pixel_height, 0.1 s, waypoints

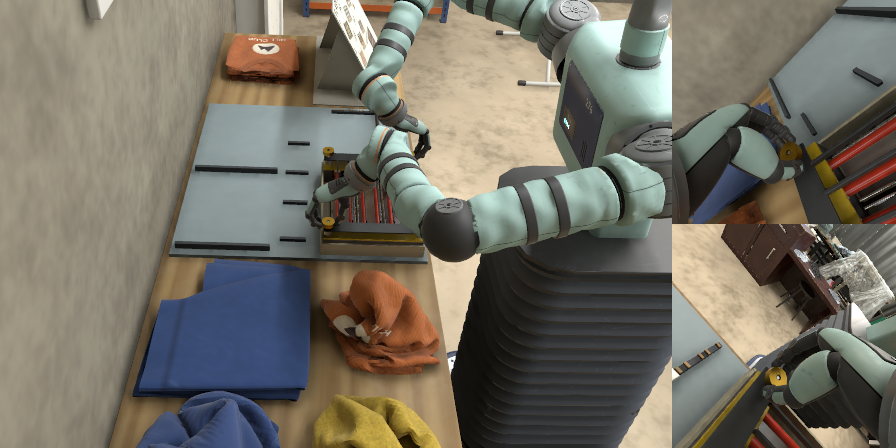R 206 845 1223, 0 100 0, 99 0 11, 21, tips 13 20 105, 20 53 106, 5 54 106. L 25 845 982, 0 100 1, 99 0 12, 21, tips 12 -23 104, 20 -55 105, 6 -58 105. Base. Camera 927, 3 66 75, 100 -5 0

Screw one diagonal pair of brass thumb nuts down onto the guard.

R409153081500550500483t500517495i499495498m500494497 L328221081499550500482t502486496i499507498m499507498
